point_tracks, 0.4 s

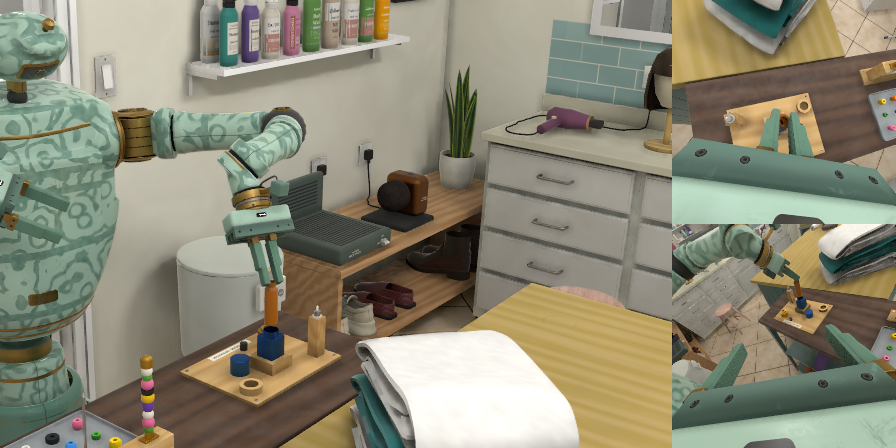R -465 -8 1648, 87 37 32, 14 44 -89, 110. L -111 92 1688, 25 94 -22, -88 13 -46, 13. Camera 822, 4 -94 -33
0: (-13.7, 191.1, 1.609)
1: (61.1, 202.1, 1.706)
2: (52.7, 236.0, 1.590)
10: (253.9, 210.8, 1.714)
11: (261.5, 278.2, 1.680)
12: (279.0, 275.2, 1.695)

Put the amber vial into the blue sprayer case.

0: (-13.8, 191.1, 1.609)
1: (61.0, 202.2, 1.706)
2: (52.6, 235.9, 1.590)
10: (254.4, 214.1, 1.717)
11: (262.9, 281.3, 1.684)
12: (278.5, 278.6, 1.698)
